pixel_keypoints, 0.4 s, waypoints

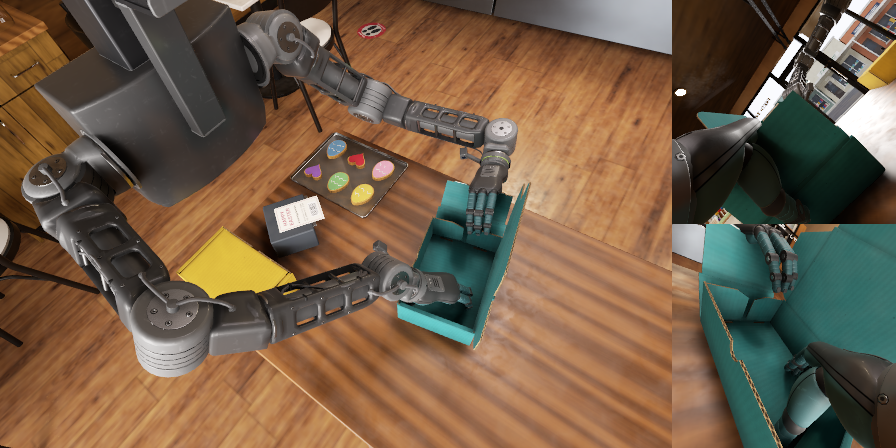R 219 167 853, 15 55 82, 98 -19 -6, 96, tips 15 -13 123, 21 104 125, 4 104 125, -13 107 121. L 314 3 866, -4 98 17, 50 -13 86, 76, tips 19 2 124, 21 -89 126, 4 -89 125, -13 -89 122. Base. Camera 839, -14 -56 -82

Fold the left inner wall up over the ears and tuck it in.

R600581517567623512618611519t500500500i500501500m501502502r500500500 L646398503645478489638481505t489481499i500498500m500498500r500498500 B500500500
